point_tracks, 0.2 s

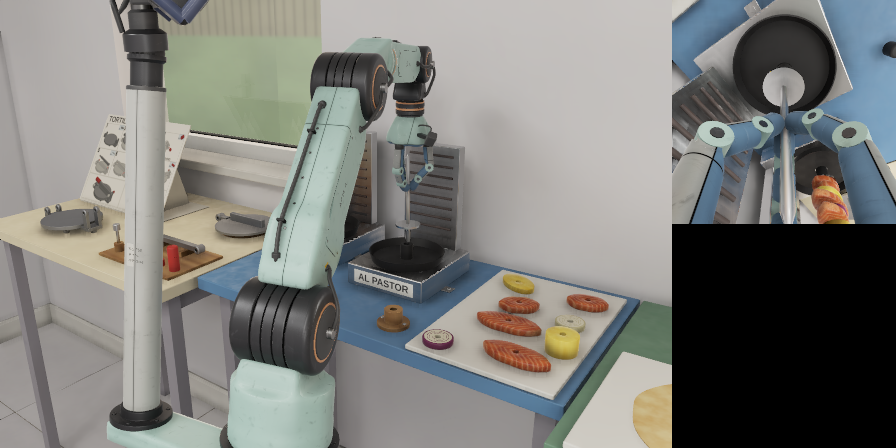R 155 -85 1351, 2 94 33, -99 -3 14, 2, tips 0 -8 145, 9 5 146, -8 5 145. Base. Camera 580, -2 -95 -32
0: (408.5, 127.8, 1.311)
1: (412.4, 183.4, 1.349)
2: (402.1, 183.1, 1.352)
3: (0.000, -0.008, 0.145)
4: (0.009, 0.005, 0.146)
5: (-0.008, 0.005, 0.145)
base: (0.000, 0.000, 0.000)

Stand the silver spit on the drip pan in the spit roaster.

0: (408.5, 127.6, 1.311)
1: (413.1, 183.2, 1.349)
2: (401.4, 182.9, 1.352)
3: (0.000, 0.006, 0.137)
4: (-0.011, -0.006, 0.133)
5: (0.012, -0.007, 0.131)
